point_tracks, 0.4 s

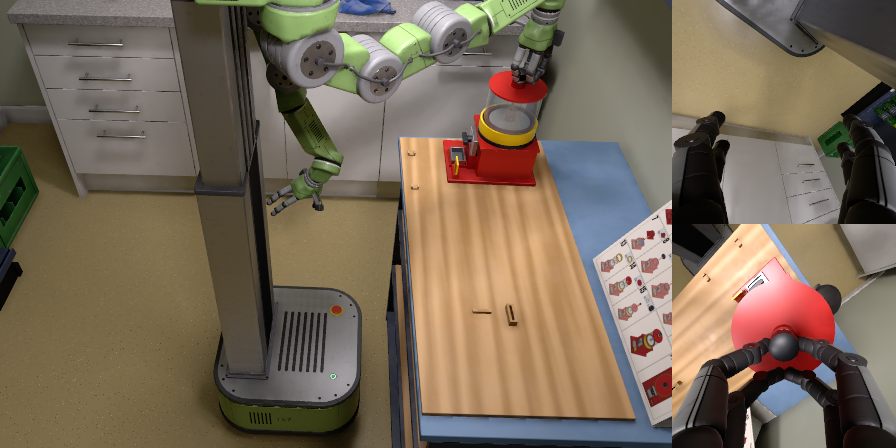R 458 -353 1509, -2 69 73, 64 -55 54, 24, tips 18 -20 146, 18 20 146, -18 7 142, -18 -6 142. L -133 -63 1961, -44 44 79, -82 17 -55, 126, tips 18 74 147, 18 -74 147, -18 -74 147, -18 74 147. Base. Camera 1939, 1 -71 -70
0: (539.4, 29.9, 1.422)
1: (522.2, 79.4, 1.497)
2: (530.9, 71.6, 1.521)
3: (0.018, -0.020, 0.146)
4: (0.018, 0.020, 0.146)
5: (-0.018, 0.007, 0.142)
6: (-0.018, -0.006, 0.142)
10: (307.7, 183.9, 1.867)
11: (271.6, 206.3, 1.921)
12: (311.9, 199.0, 2.002)
13: (0.018, 0.074, 0.147)
14: (0.018, -0.074, 0.147)
15: (-0.018, -0.074, 0.147)
16: (-0.018, 0.074, 0.147)
base: (0.000, 0.000, 0.000)

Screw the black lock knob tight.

0: (536.8, 31.0, 1.419)
1: (520.0, 78.5, 1.501)
2: (529.4, 75.0, 1.512)
3: (0.019, -0.007, 0.142)
4: (0.018, 0.003, 0.140)
5: (-0.018, 0.004, 0.140)
6: (-0.018, -0.004, 0.140)
10: (307.8, 183.9, 1.867)
11: (271.7, 206.2, 1.922)
12: (311.9, 199.0, 2.002)
